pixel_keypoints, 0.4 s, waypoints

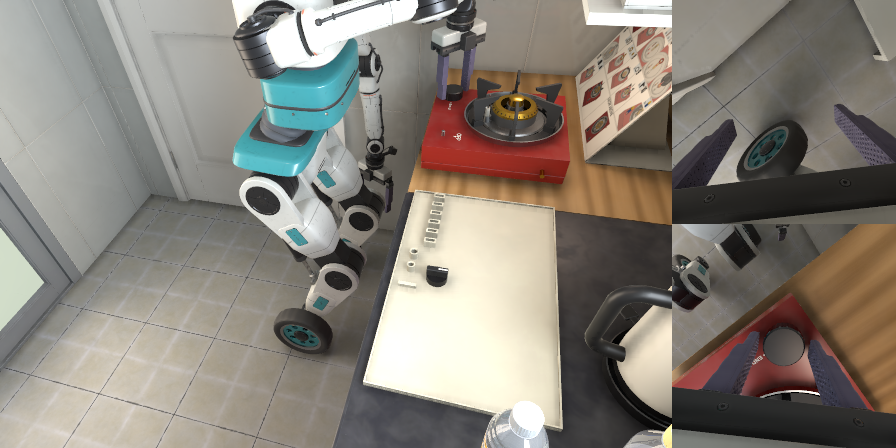R 306 -351 1245, 8 71 70, 88 -38 29, 64. L 147 -88 1838, 4 75 66, 70 45 -56, 128. Base. Camera 1512, -8 -72 -69

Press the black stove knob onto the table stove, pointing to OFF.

R621216452609292459623283451 B500500500
